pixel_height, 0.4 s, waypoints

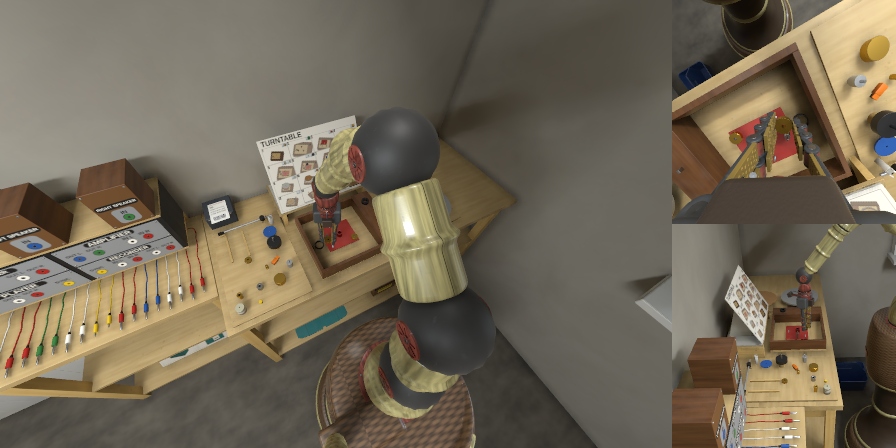R -29 781 513, 0 100 -1, -100 0 -3, 25. Base. Camera 899, 0 80 59, 100 0 0

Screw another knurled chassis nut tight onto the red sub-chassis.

R332238095501493500492 B500500500
